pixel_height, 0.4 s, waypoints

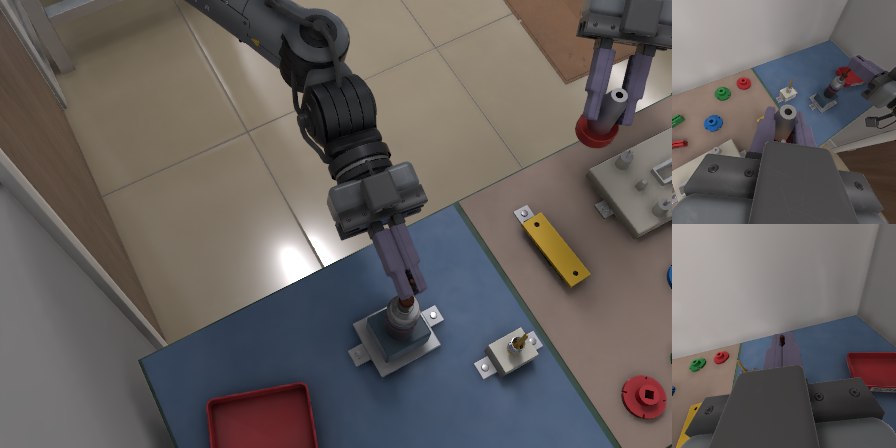R 78 715 247, 36 18 -92, -93 0 -37, 4. L 293 654 422, -17 56 -81, -98 0 21, 24. Camera 914, 0 91 40, 100 0 0

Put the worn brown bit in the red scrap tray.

R410281207500500500496 L608110260500500500476
